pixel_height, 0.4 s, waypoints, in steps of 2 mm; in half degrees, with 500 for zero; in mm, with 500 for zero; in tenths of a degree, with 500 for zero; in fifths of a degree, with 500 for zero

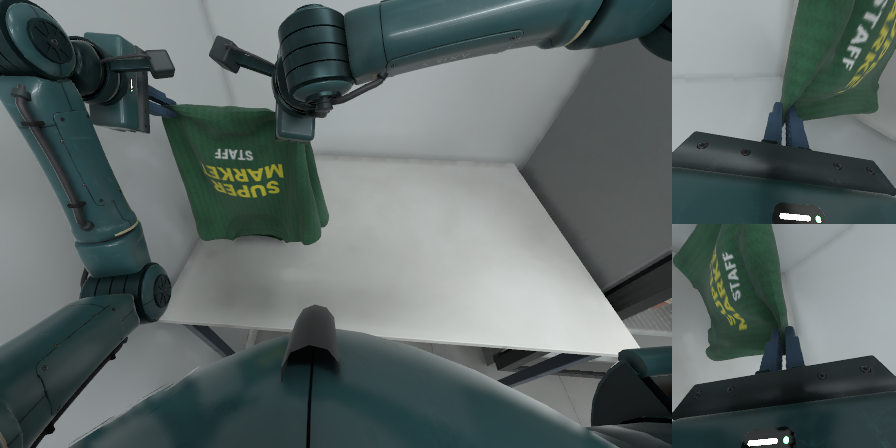R -85 191 419, -33 58 74, 7 -77 63, 7. L -295 191 443, 1 63 78, -7 78 -63, 7. Base. Head -4 48. Camera 1423, 0 74 67, 100 0 0

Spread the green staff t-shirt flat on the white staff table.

R285114616500500500499 L167107616500500500499 B493518527 E499500
